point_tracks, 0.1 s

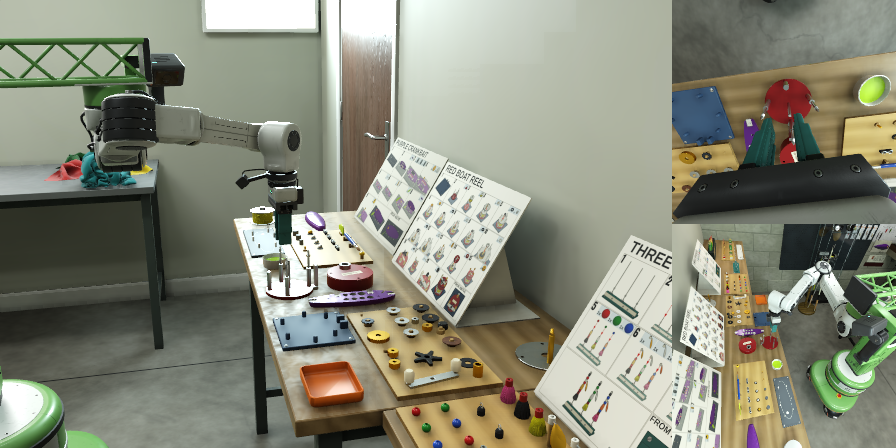R -120 30 1462, 0 96 27, -28 -26 93, 28. Base. Camera 564, -1 -96 -27
0: (281.1, 184.6, 1.430)
1: (284.6, 238.9, 1.440)
2: (280.3, 233.0, 1.485)
base: (0.000, 0.000, 0.000)

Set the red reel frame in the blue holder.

0: (284.9, 189.5, 1.447)
1: (288.6, 243.1, 1.457)
2: (284.3, 237.1, 1.502)
